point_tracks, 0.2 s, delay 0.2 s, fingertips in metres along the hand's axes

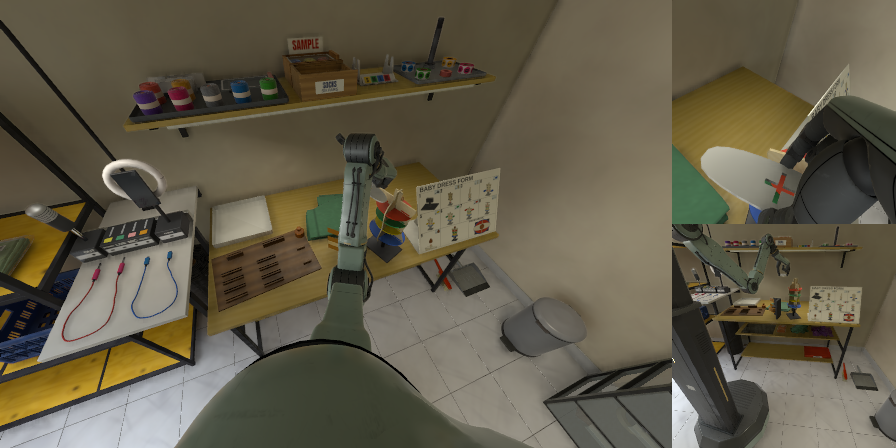R 116 -134 780, -17 45 88, 86 -37 36, 29, tips 19 23 149, 20 89 150, 8 54 76, -14 51 68. Base. Head -11 48. Camera 1663, 0 -67 -74
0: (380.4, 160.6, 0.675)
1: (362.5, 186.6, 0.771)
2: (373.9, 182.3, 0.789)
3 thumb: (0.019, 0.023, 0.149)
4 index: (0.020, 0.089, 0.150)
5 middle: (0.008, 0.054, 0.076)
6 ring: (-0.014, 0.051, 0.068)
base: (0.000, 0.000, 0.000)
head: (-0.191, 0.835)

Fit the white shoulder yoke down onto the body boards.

0: (413.9, 157.5, 0.675)
1: (393.0, 184.0, 0.771)
2: (399.5, 180.2, 0.786)
3 thumb: (0.022, 0.057, 0.139)
4 index: (0.025, 0.054, 0.140)
